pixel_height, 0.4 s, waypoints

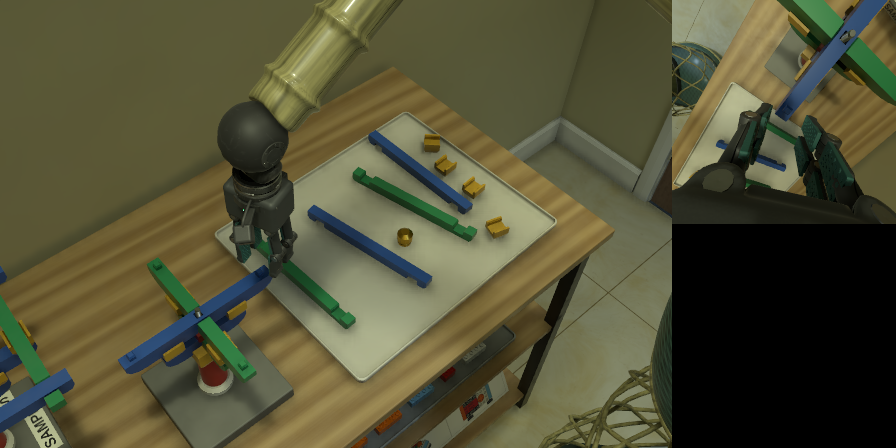R -106 882 668, -1 100 0, -87 -1 49, 42. Base. Camera 1147, 0 78 63, 100 0 0

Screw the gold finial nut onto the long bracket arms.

R331226205500465500500 B500500500
